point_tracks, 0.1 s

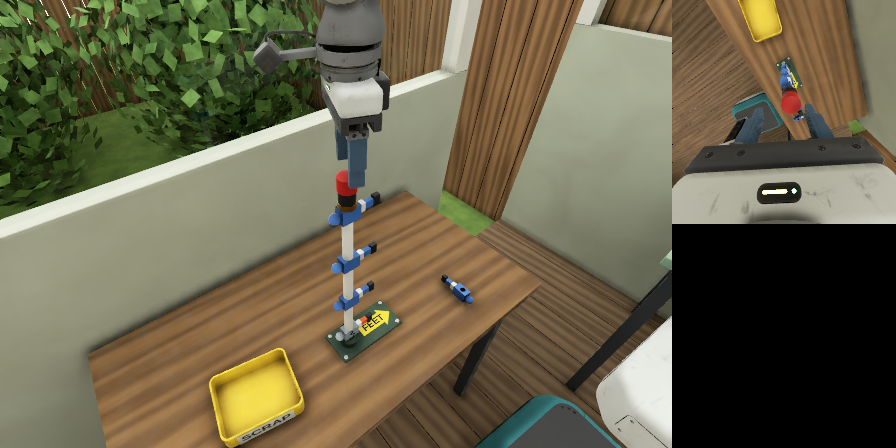R 19 -81 478, 4 73 68, -22 -66 72, 59. Camera 751, -3 -73 -68
0: (347.8, 71.9, 0.396)
1: (356.5, 179.6, 0.449)
2: (342.2, 148.1, 0.506)

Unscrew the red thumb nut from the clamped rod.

0: (347.8, 72.0, 0.396)
1: (356.3, 179.7, 0.449)
2: (342.4, 148.1, 0.506)
